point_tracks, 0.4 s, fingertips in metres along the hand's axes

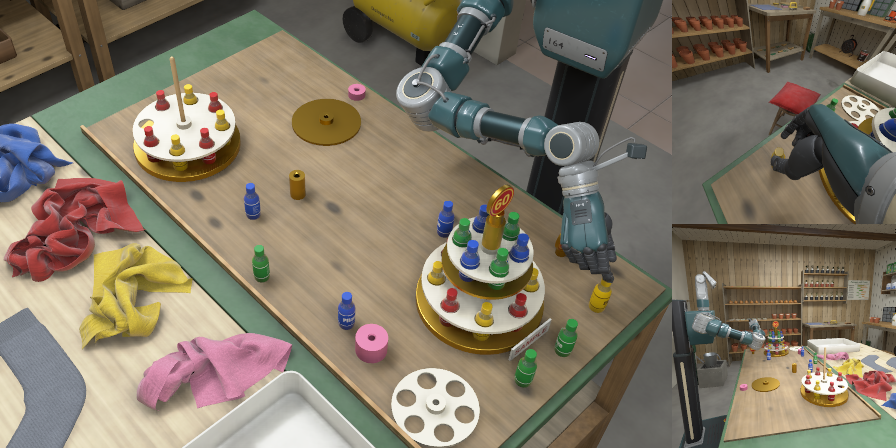R 470 72 1385, 48 70 53, -30 70 -64, 18, tips 15 24 124, 15 71 125, 7 43 74, -10 40 66, -21 39 59. Base. Camera 1193, 0 -67 -74
0: (587.2, 215.8, 1.321)
1: (609.9, 256.7, 1.398)
2: (608.0, 273.1, 1.373)
3 thumb: (0.015, 0.024, 0.124)
4 index: (0.015, 0.071, 0.125)
5 middle: (0.007, 0.043, 0.074)
6 ring: (-0.010, 0.040, 0.066)
7 little: (-0.021, 0.039, 0.059)
base: (0.000, 0.000, 0.000)

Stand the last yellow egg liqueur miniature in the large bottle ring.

0: (585.3, 219.9, 1.328)
1: (608.1, 260.3, 1.405)
2: (606.1, 276.8, 1.380)
3 thumb: (0.015, 0.023, 0.124)
4 index: (0.015, 0.070, 0.125)
6 ring: (-0.010, 0.040, 0.065)
